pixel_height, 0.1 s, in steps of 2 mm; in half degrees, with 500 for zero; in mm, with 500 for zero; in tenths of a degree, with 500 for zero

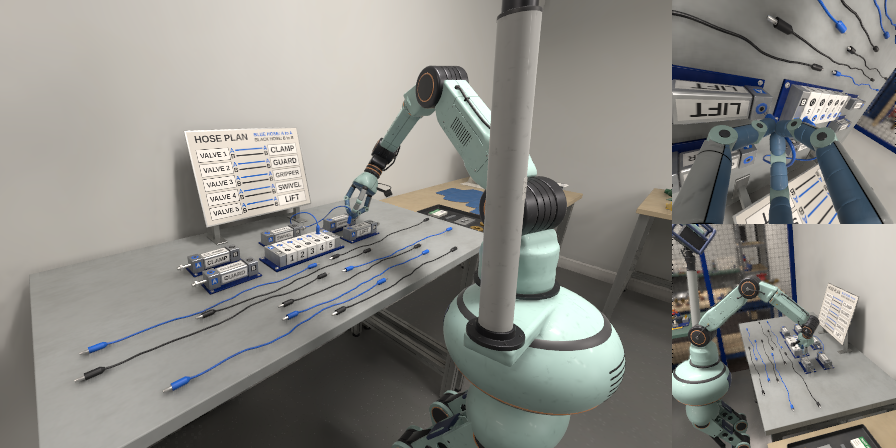R 61 367 1078, -46 79 -40, -71 -60 -36, 8, tips 0 -19 146, 6 -6 143, -6 -5 142. Base. Camera 1321, 1 36 93, 100 -3 0

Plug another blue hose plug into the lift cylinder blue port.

R350210480500500500505t500501500i485497491m516500490 B500500500
